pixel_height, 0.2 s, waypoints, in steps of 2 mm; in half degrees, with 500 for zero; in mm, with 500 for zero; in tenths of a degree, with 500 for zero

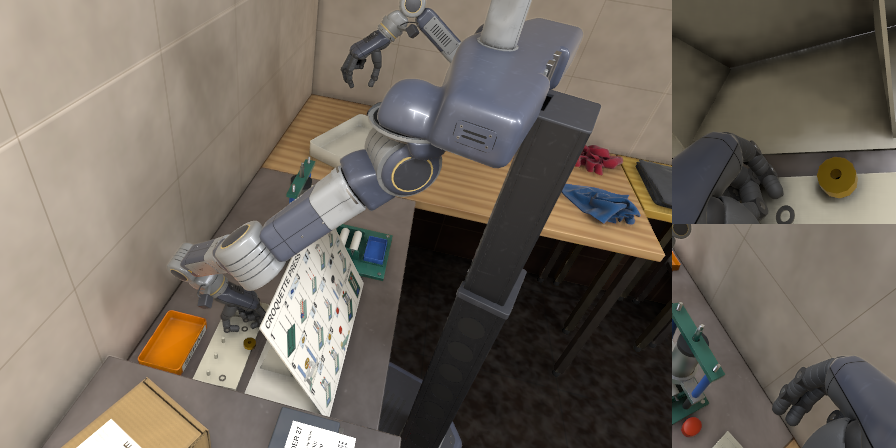R 124 506 1253, 0 100 0, -97 0 -24, 42, tips 15 18 125, 24 76 125, 7 75 125, -10 41 66, -22 39 59. L -127 941 709, 6 98 -20, -96 0 -29, 14, tips 18 -26 106, 17 -67 107, 6 -44 74, -10 -40 66, -22 -39 60. Base. Camera 1744, 7 63 77, 99 -10 0

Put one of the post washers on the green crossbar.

R360081619500500500501t500500500i500500501m500500500r500500500l500500500 L244330401500500500499t500500501i500505501m500500500r500501499l500500500 B500500500
